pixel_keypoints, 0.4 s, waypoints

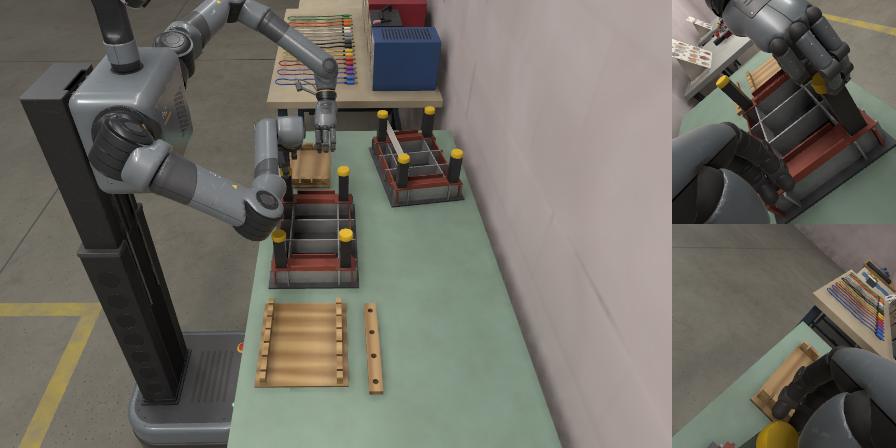R -155 -167 1551, -1 75 66, -18 -65 74, 37, tips 17 20 123, 26 73 125, 6 73 125, -14 43 57. L -44 -259 1652, 1 77 64, -3 -64 77, 44, tips 17 -16 124, 26 -77 124, 6 -77 125, -15 -77 121. Base. Camera 1044, -1 -76 -64

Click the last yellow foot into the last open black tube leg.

R443347472447414464444389481t500484500i502516500m500517500r500498509 L484329500485371502486388498t500500500i500500500m500499500r500501500 B500500500
